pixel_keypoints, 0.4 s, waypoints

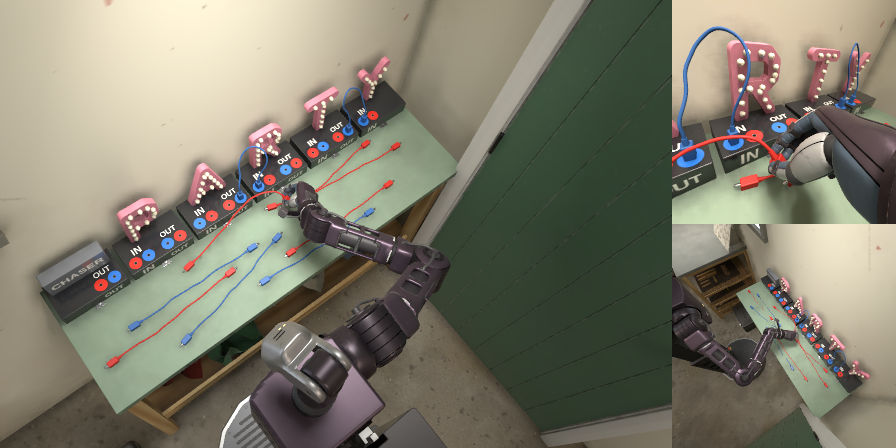R -127 -68 1508, -59 11 80, 27 -91 32, 7, tips 13 29 105, 20 48 106, 5 50 106, -9 36 47, -18 35 42. Base. Camera 2285, 11 -41 -90

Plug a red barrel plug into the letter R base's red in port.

R479460506447456501451447499t502521492i498491496m499489495r500500500l500500500 B500500500
